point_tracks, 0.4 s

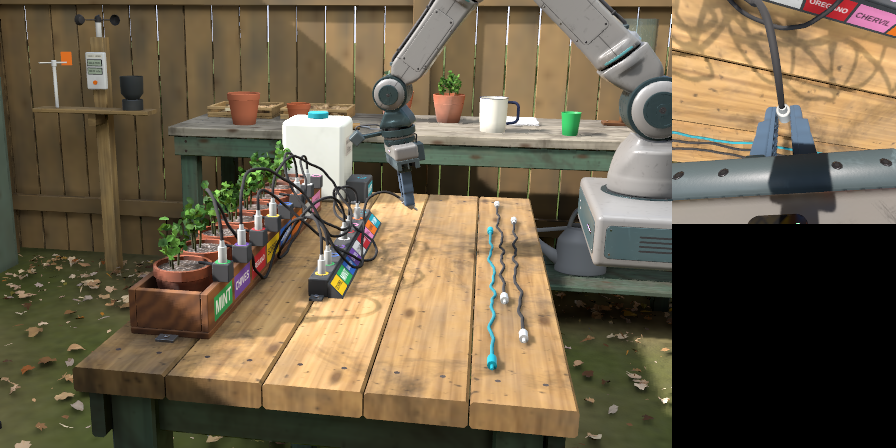R 150 -53 1668, 16 95 27, -14 -25 96, 12. Base. Camera 487, 1 -97 -25
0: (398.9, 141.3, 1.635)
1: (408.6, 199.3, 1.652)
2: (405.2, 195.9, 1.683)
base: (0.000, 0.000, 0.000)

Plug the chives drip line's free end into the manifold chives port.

0: (395.6, 140.0, 1.612)
1: (386.6, 198.7, 1.633)
2: (385.9, 196.5, 1.652)
